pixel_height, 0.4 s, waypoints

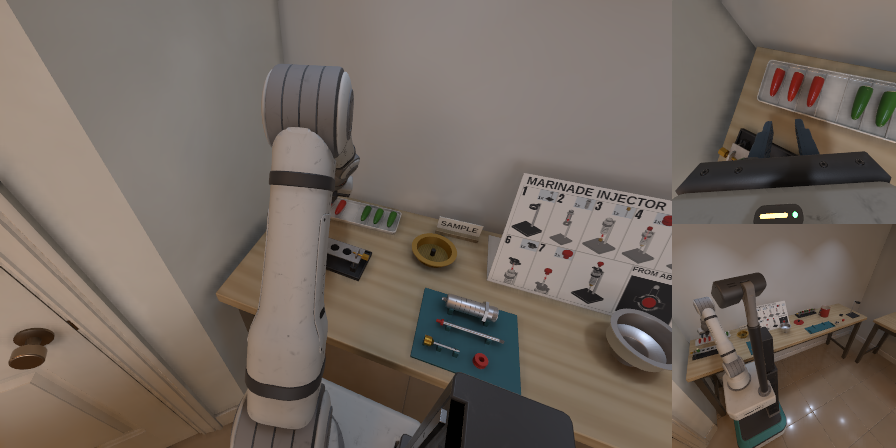R -32 577 733, -20 87 45, 98 21 4, 31. Base. Head -67 43. Camera 693, 0 68 73, 100 0 0

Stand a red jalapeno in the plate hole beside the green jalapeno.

R328189087473544487500 B500500500
